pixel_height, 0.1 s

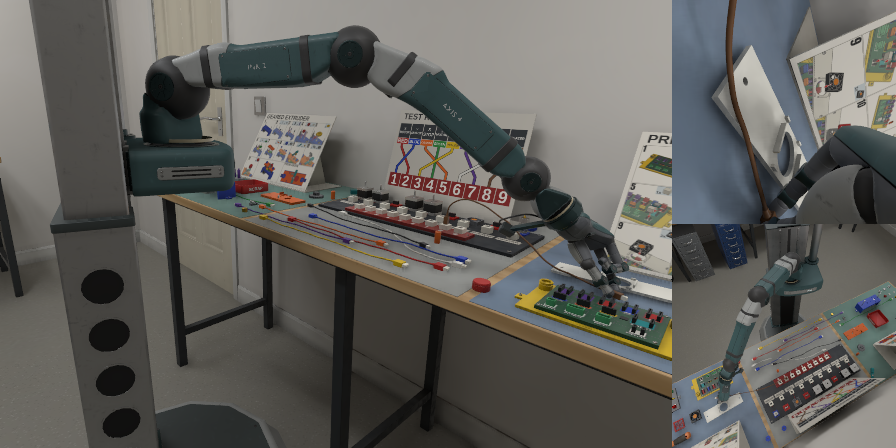R 476 282 642, 26 81 -53, 90 -1 44, 0, tips 15 37 125, 15 59 127, 6 43 74. Base. Camera 297, 1 27 96, 100 -3 0

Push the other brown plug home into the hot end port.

R609289011500500501501t500506498i502492497m500500500 B500500500
